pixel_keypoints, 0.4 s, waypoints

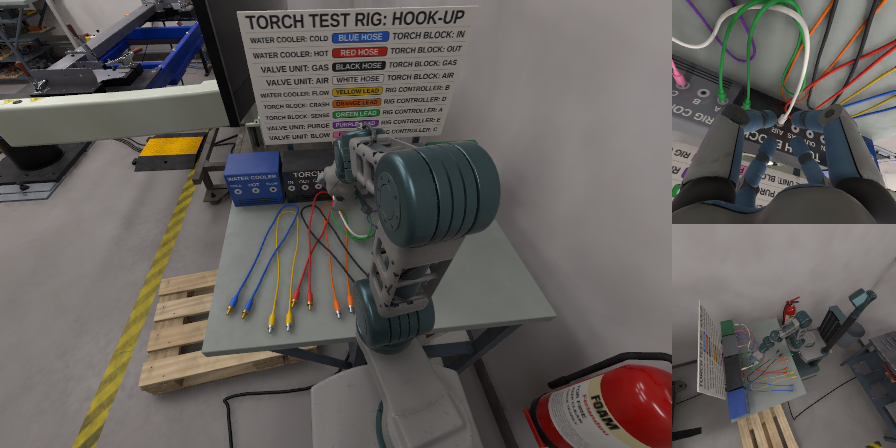R 14 -97 804, -9 15 99, -96 -27 -5, 34, tips 0 -27 158, 26 0 157, 0 26 157, -26 0 157. Base. Head -6 49. Camera 687, 0 -66 -75

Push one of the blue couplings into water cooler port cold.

R485433441494465445472473432t500500500i500500500m500500500r500500500 B500500500 E500500
